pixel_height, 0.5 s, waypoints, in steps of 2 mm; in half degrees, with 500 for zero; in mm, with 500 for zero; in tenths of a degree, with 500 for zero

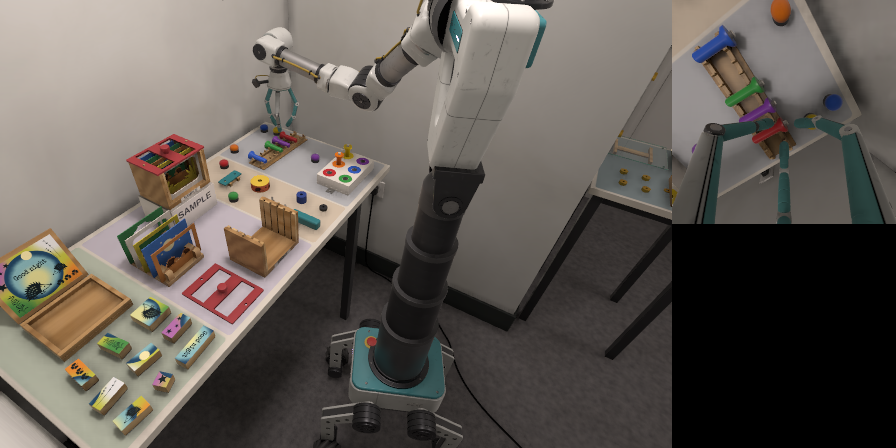R -171 729 1321, -1 100 1, 7 -1 100, 36, tips 0 -25 200, 21 12 199, -21 12 199. Base. Camera 1595, 3 68 74, 100 -4 0

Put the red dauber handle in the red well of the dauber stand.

R280126428493500489499t500500500i500500500m500500500 B500500500
